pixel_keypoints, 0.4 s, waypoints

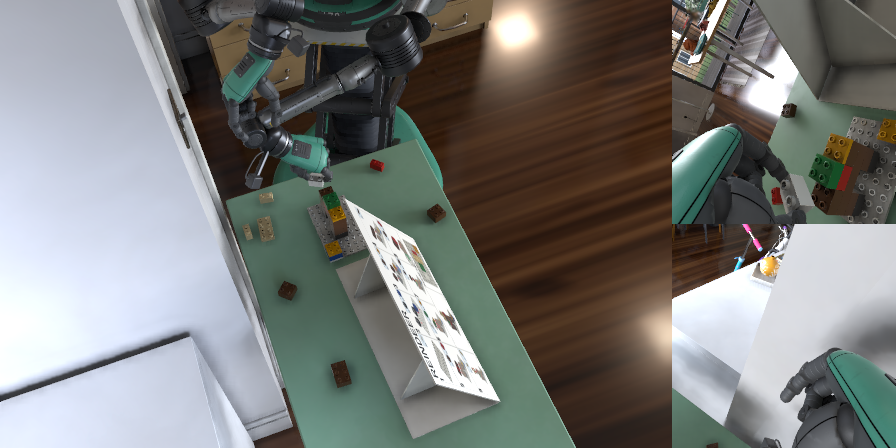R -137 -171 1379, 21 70 68, -87 45 -20, 29, tips 15 16 124, 15 77 125, 7 44 74, -10 40 66, -21 39 59. L -44 -104 1711, 13 31 94, -98 -11 17, 13, tips 16 -28 124, 16 -67 125, 6 -44 63, -10 -43 56, -22 -42 51. Base. Camera 1546, -8 -53 -84

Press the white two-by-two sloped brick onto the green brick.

R403271500434348500411363500t500500500i500501500m500500500r500500500l500500499 L480397510480428508488427512t505462482i505539481m500500500r500501500l500500500 B500500500
